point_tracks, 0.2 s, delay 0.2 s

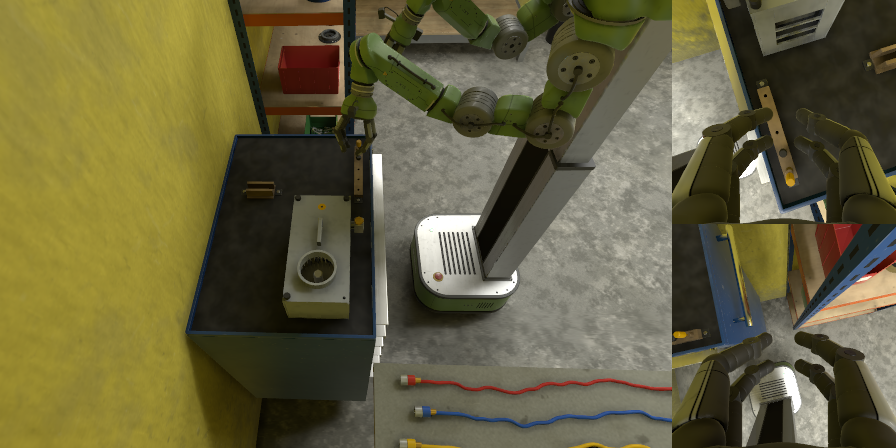R 156 -519 1232, -36 43 83, 23 -82 53, 24, tips 18 -20 147, 18 20 147, -18 20 146, -18 -20 147. L 49 -217 1111, -13 83 54, -93 -29 22, 25, tips 18 21 147, 18 -20 147, -18 -21 146, -18 21 147. Base. Camera 926, -3 -55 -83
0: (403.8, 26.1, 1.133)
1: (383.4, 62.6, 1.221)
2: (385.6, 54.2, 1.244)
3: (0.018, -0.020, 0.147)
4: (0.018, 0.020, 0.147)
5: (-0.018, 0.020, 0.146)
6: (-0.018, -0.020, 0.147)
10: (358.9, 104.5, 1.047)
11: (344.8, 144.7, 1.116)
12: (359.7, 148.5, 1.106)
13: (0.018, 0.021, 0.147)
14: (0.018, -0.020, 0.147)
15: (-0.018, -0.021, 0.146)
16: (-0.018, 0.021, 0.147)
base: (0.000, 0.000, 0.000)

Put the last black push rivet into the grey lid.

0: (403.8, 26.1, 1.133)
1: (383.4, 62.5, 1.221)
2: (385.6, 54.3, 1.244)
5: (-0.018, 0.020, 0.147)
10: (362.2, 107.1, 1.100)
11: (349.2, 145.6, 1.169)
12: (363.8, 148.9, 1.159)
14: (0.018, -0.021, 0.147)
15: (-0.018, -0.021, 0.147)
16: (-0.018, 0.020, 0.146)
